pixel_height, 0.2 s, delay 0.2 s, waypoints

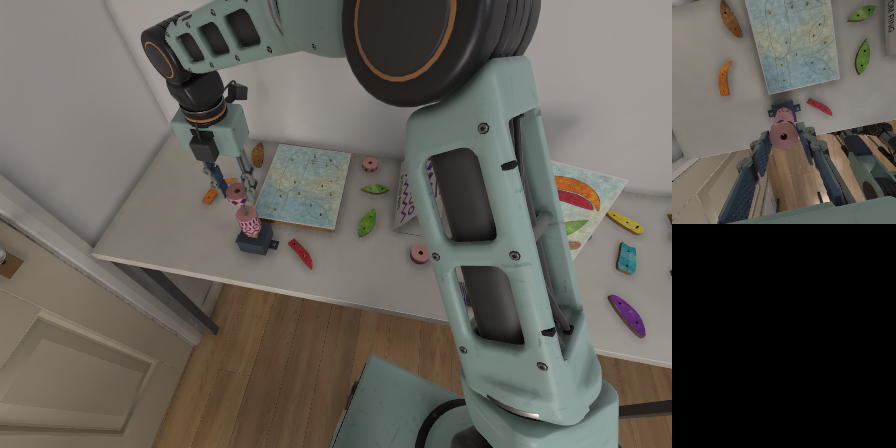R -197 510 415, 0 100 0, 99 0 -14, 45. Base. Camera 721, 0 84 55, 100 0 0

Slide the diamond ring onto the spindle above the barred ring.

R240200172499500500494 B500500500
